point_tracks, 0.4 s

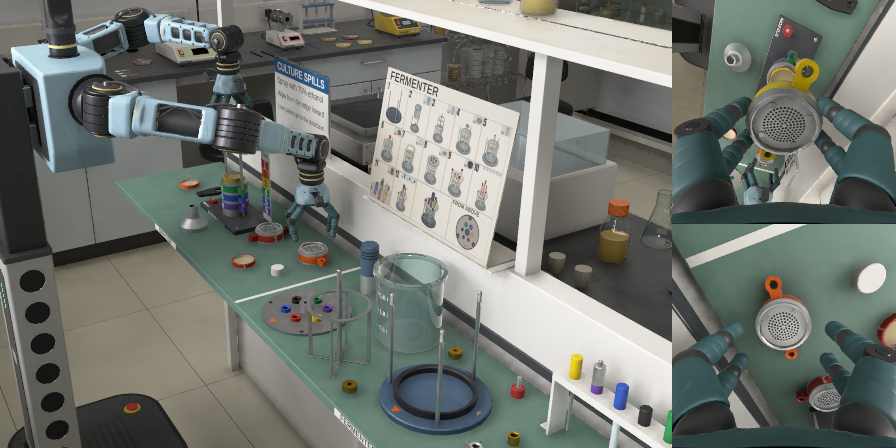R -58 19 2056, 0 91 41, -97 11 -23, 77, tips 18 -46 131, 19 47 131, -19 47 131, -19 -47 131. L -281 -274 2219, 0 91 41, 61 -32 72, 59, tips 19 38 131, 19 -38 131, -19 -37 131, -19 38 131. Base. Camera 925, 0 -91 -41
0: (310.9, 185.8, 2.007)
1: (330.6, 228.7, 2.067)
2: (292.5, 232.9, 2.044)
3: (0.018, -0.046, 0.131)
4: (0.019, 0.047, 0.131)
5: (-0.019, 0.047, 0.131)
6: (-0.019, -0.047, 0.131)
10: (227.9, 76.7, 2.170)
11: (240.5, 117.4, 2.248)
12: (219.8, 124.3, 2.191)
13: (0.019, 0.038, 0.131)
14: (0.019, -0.038, 0.131)
15: (-0.019, -0.037, 0.131)
16: (-0.019, 0.038, 0.131)
base: (0.000, 0.000, 0.000)

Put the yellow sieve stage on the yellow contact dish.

0: (311.1, 185.9, 2.006)
1: (330.8, 228.8, 2.067)
2: (292.7, 233.0, 2.044)
3: (0.018, -0.047, 0.131)
4: (0.019, 0.047, 0.130)
10: (228.6, 92.0, 2.187)
11: (239.1, 132.6, 2.259)
12: (222.4, 138.4, 2.213)
13: (0.019, 0.024, 0.129)
14: (0.019, -0.016, 0.127)
15: (-0.019, -0.016, 0.128)
16: (-0.019, 0.018, 0.128)
